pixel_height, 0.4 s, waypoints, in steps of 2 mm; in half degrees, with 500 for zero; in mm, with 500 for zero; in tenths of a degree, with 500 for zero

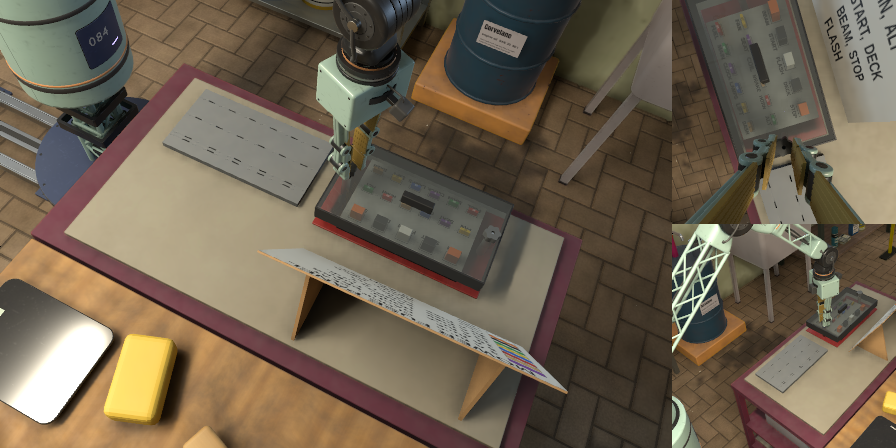R 90 818 591, 0 100 0, -77 0 -64, 25. Base. Camera 1800, 7 87 49, 100 -8 0

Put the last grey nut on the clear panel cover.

R349162488500500500475 B500500500
